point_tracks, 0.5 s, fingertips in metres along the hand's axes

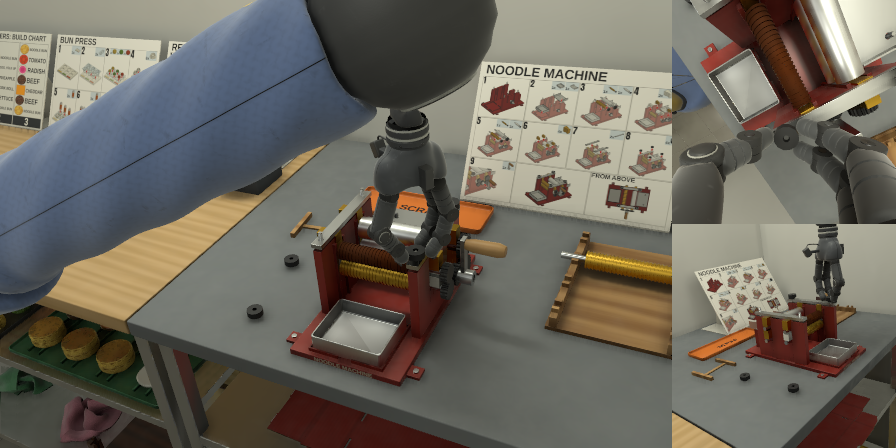R 118 34 1022, 11 84 53, 87 -34 37, 24, tips 0 -23 177, 15 24 178, -15 22 178. Base. Camera 760, -11 -85 -52
0: (408.9, 176.2, 0.959)
1: (400.7, 250.5, 1.014)
2: (424.3, 240.5, 1.030)
3 thumb: (0.000, -0.023, 0.177)
4 index: (0.015, 0.024, 0.178)
5 middle: (-0.015, 0.022, 0.178)
base: (0.000, 0.000, 0.000)

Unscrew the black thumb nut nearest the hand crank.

0: (409.5, 176.7, 0.959)
1: (410.7, 250.1, 1.013)
2: (415.3, 242.4, 1.030)
3 thumb: (0.000, -0.001, 0.168)
4 index: (0.015, 0.008, 0.173)
5 middle: (-0.015, 0.005, 0.172)
